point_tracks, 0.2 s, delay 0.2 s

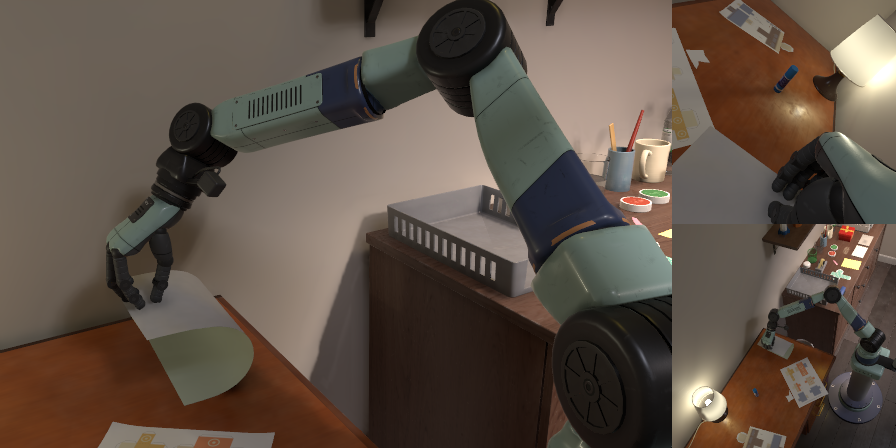R -263 100 934, 4 94 35, -88 20 -43, 8, tips 15 35 124, 21 58 125, 4 58 125, -13 58 122, -28 61 110. Camera 1278, -1 -94 -34
0: (132.8, 214.0, 0.891)
1: (155.7, 292.6, 0.940)
2: (135.6, 297.6, 0.928)
3: (0.015, 0.035, 0.124)
4: (0.021, 0.058, 0.125)
5: (0.004, 0.058, 0.125)
6: (-0.013, 0.058, 0.122)
7: (-0.028, 0.061, 0.110)

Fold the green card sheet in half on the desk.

0: (116.0, 216.9, 0.882)
1: (162.5, 285.3, 0.942)
2: (137.3, 297.4, 0.930)
3: (0.015, 0.030, 0.124)
4: (0.021, 0.062, 0.125)
5: (0.004, 0.063, 0.125)
6: (-0.013, 0.064, 0.122)
7: (-0.028, 0.065, 0.110)
